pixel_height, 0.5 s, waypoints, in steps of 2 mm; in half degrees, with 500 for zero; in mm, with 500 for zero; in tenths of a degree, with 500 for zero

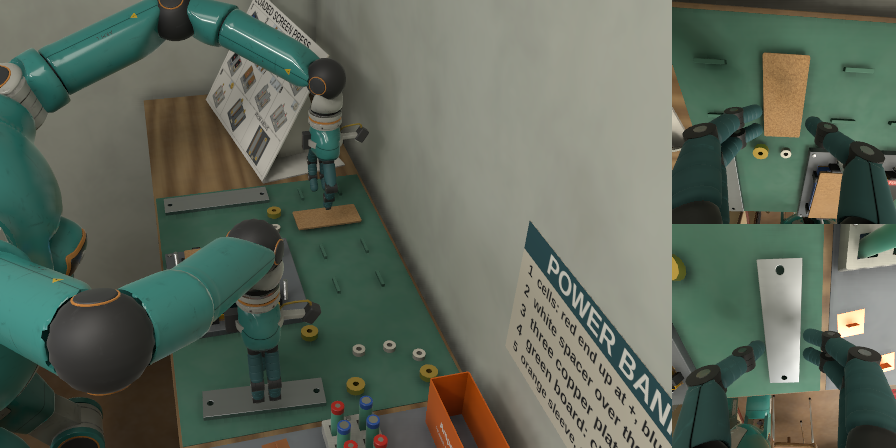R -94 817 771, 1 100 0, 19 0 -98, 41, tips 0 -30 145, 12 29 147, -12 29 147. L -13 801 1235, -1 100 -1, 25 -1 -97, 47, tips 0 32 145, 12 -32 147, -12 -32 147. Base. Camera 1690, 1 58 82, 100 -1 0

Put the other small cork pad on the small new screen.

R262376437500500500501t500500500i500500500m500500500 L325196438500500499499t500500500i500500500m500500500 B500500500
